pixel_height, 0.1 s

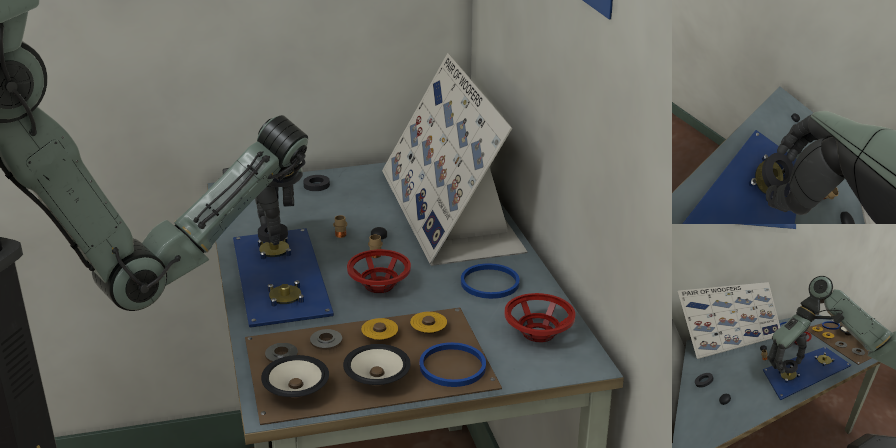R -165 941 1736, 0 100 0, -17 0 98, 51, tips 20 21 149, 31 91 150, 8 91 150, -14 52 67. Base. Camera 999, -2 48 88, 100 5 0

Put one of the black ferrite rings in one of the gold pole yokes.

R272227055500500500485t501513498i500494499m500493498r500500500 B500500500
